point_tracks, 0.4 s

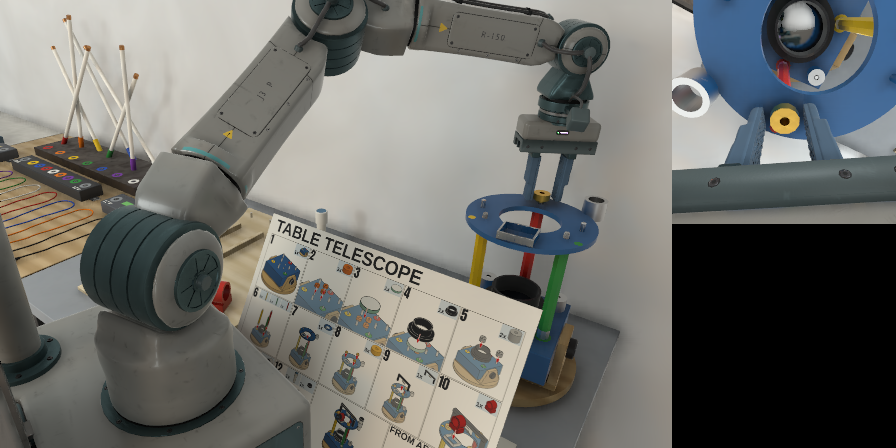R 334 -52 831, -2 89 46, -100 -5 4, 34. Base. Camera 619, 1 -89 -45
0: (558.5, 118.1, 0.775)
1: (559.1, 191.8, 0.829)
2: (525.0, 190.3, 0.832)
base: (0.000, 0.000, 0.000)

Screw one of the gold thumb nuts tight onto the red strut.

0: (558.1, 118.2, 0.777)
1: (546.9, 186.2, 0.851)
2: (536.4, 196.5, 0.812)
